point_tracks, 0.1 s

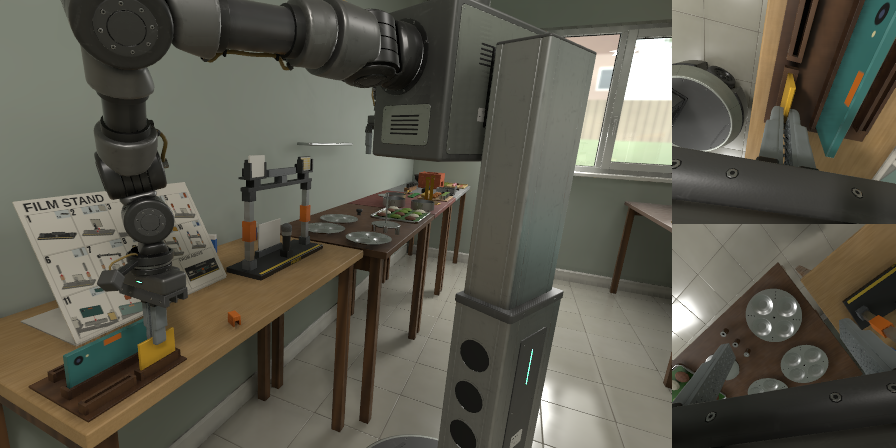R 163 -265 1357, -4 97 23, -79 11 -60, 110. L -311 192 648, -4 97 23, -90 -14 42, 4. Camera 417, 4 -97 -23
0: (382.3, 115.5, 1.330)
1: (392.5, 150.1, 1.396)
2: (366.6, 149.7, 1.318)
10: (150.5, 268.4, 0.621)
11: (150.7, 332.1, 0.653)
12: (160.2, 335.7, 0.643)

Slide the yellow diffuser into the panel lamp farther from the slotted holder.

0: (382.3, 115.6, 1.330)
1: (392.5, 150.1, 1.396)
2: (366.5, 149.7, 1.318)
10: (150.2, 265.7, 0.620)
11: (151.2, 329.9, 0.651)
12: (159.2, 332.9, 0.643)
